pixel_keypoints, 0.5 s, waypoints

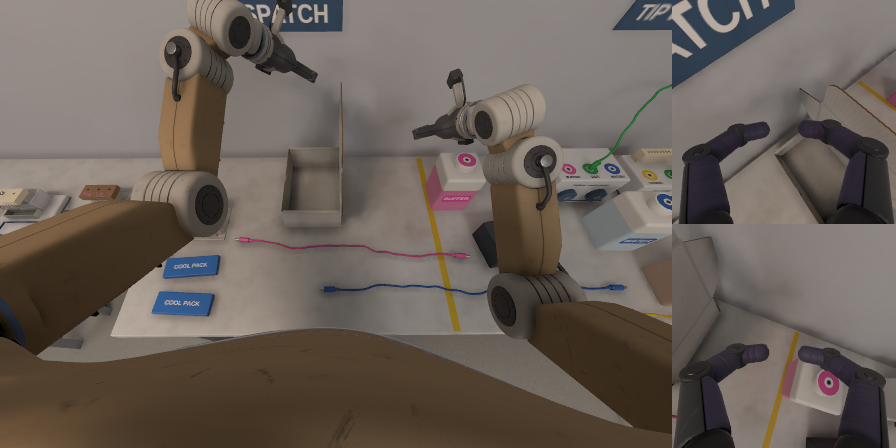R 224 -224 586, -6 -31 95, 94 -33 -4, 28, tips 0 -23 130, 0 22 130. L -81 -344 577, 34 -25 91, 82 55 -15, 27, tips 0 22 130, 0 -22 130. Base. Head 6 60. Camera 1485, 0 -49 -87

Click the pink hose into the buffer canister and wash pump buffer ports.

R625405577596433572612409571t500500500i500500500 L428328619450374618440351611i500500500 B500500500 E500499
